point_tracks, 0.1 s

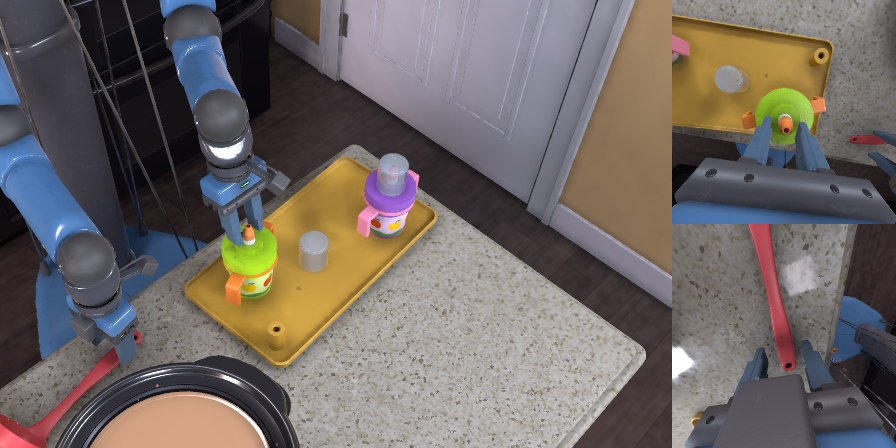R -351 191 1281, -4 64 77, -82 -46 34, 50. L -146 7 1301, 7 72 69, -68 54 -49, 34. Base. Camera 1157, 4 -64 -77
0: (98.5, 300.8, 1.189)
1: (128.4, 355.3, 1.269)
2: (96.2, 332.8, 1.293)
10: (231.6, 170.2, 1.218)
11: (231.0, 236.8, 1.288)
12: (256.0, 218.4, 1.315)
base: (0.000, 0.000, 0.000)

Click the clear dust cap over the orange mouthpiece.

0: (98.3, 300.7, 1.189)
1: (128.3, 355.2, 1.270)
2: (96.1, 332.7, 1.293)
10: (231.5, 169.2, 1.216)
11: (230.9, 235.9, 1.286)
12: (255.9, 217.5, 1.313)
